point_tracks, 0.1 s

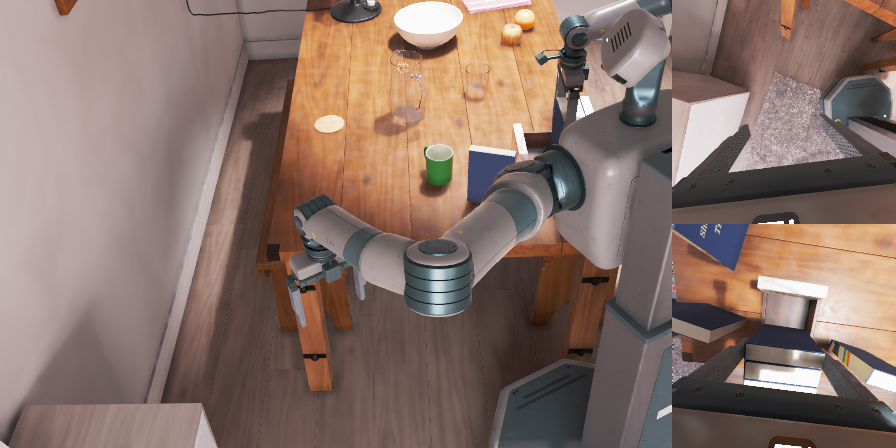R 642 -303 2100, 9 74 67, 6 -67 74, 125. L -10 172 1573, 10 72 69, 89 -38 27, 128. Base. Camera 2169, -9 -74 -67
0: (568.6, 78.0, 2.019)
1: (568.0, 130.1, 2.046)
2: (559.5, 100.8, 2.153)
10: (324.1, 266.3, 1.490)
11: (361.1, 290.6, 1.593)
12: (298.7, 319.4, 1.554)
base: (0.000, 0.000, 0.000)

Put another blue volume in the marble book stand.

0: (568.5, 77.6, 2.019)
1: (568.0, 130.1, 2.045)
2: (559.3, 100.1, 2.154)
10: (324.1, 266.4, 1.490)
11: (361.2, 290.8, 1.593)
12: (298.7, 319.6, 1.553)
